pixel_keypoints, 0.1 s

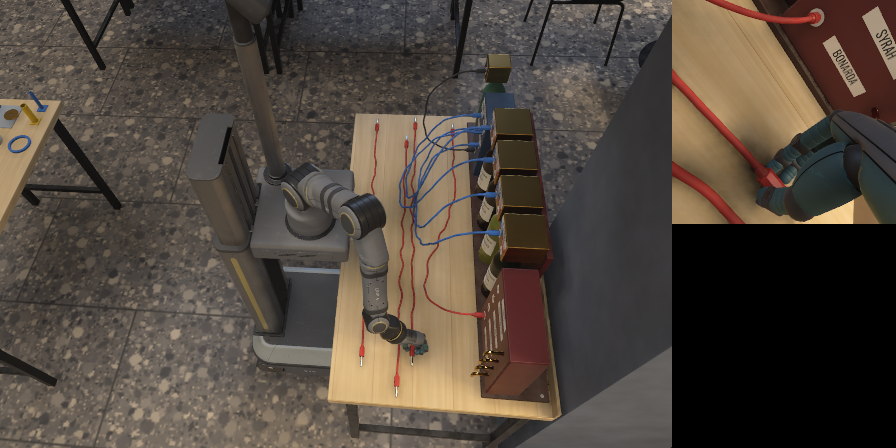R 221 359 1484, 5 64 77, 99 3 -10, 14, tips 13 25 105, 18 51 107, 3 51 105. Base. Camera 1476, -5 -52 -85

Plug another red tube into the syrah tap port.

R577655503570685502577686503t500506499i500493499m500500501 B500500500
